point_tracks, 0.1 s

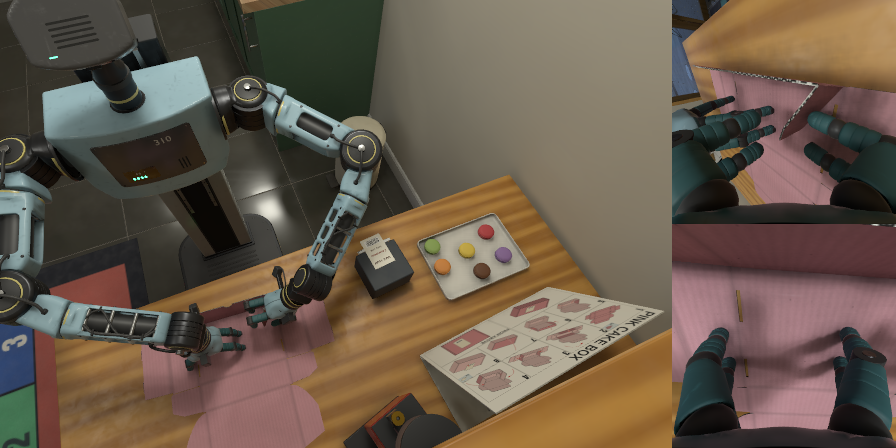R -307 318 947, -2 47 88, 93 -31 18, 112, tips 19 -66 132, 19 66 131, -19 66 131, -19 -66 131. L -192 241 953, -63 51 58, 72 11 69, 41, tips 19 29 113, 19 -28 113, -19 -29 113, -19 29 113. Base. Camera 1795, 2 -46 -89
0: (198.9, 340.1, 0.840)
1: (187.1, 359.1, 0.934)
2: (238.9, 339.5, 0.959)
3: (0.019, -0.066, 0.132)
4: (0.019, 0.066, 0.131)
5: (-0.019, 0.066, 0.131)
6: (-0.019, -0.066, 0.131)
10: (285.9, 299.6, 0.883)
11: (269.7, 317.2, 0.974)
12: (249.0, 318.8, 0.932)
13: (0.019, 0.029, 0.113)
14: (0.019, -0.028, 0.113)
15: (-0.019, -0.029, 0.113)
16: (-0.019, 0.029, 0.113)
base: (0.000, 0.000, 0.000)

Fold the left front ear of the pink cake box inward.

0: (199.4, 341.0, 0.847)
1: (190.1, 359.0, 0.942)
2: (237.1, 340.8, 0.964)
3: (0.018, -0.064, 0.132)
4: (0.019, 0.063, 0.132)
5: (-0.019, 0.065, 0.131)
6: (-0.019, -0.062, 0.133)
10: (269.7, 298.3, 0.883)
11: (255.1, 316.2, 0.974)
12: (233.7, 317.8, 0.932)
14: (0.019, -0.029, 0.113)
16: (-0.019, 0.028, 0.113)
